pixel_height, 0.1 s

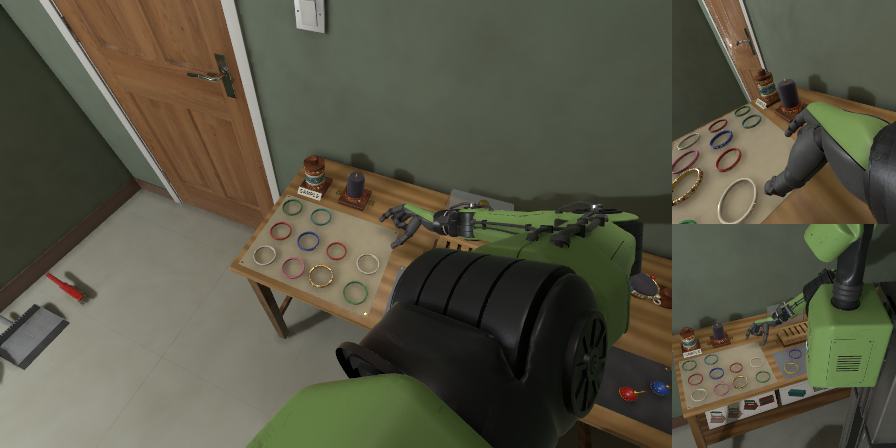R 150 678 476, -71 68 -18, -25 0 97, 52, tips 15 1 125, 15 92 125, 6 44 74, -10 40 66. Base. Head -46 54. Camera 736, 0 80 59, 100 0 0

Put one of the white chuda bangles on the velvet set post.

R388244055500485501501t500500500i500500500m500500500r500500500 B500500500 E500500
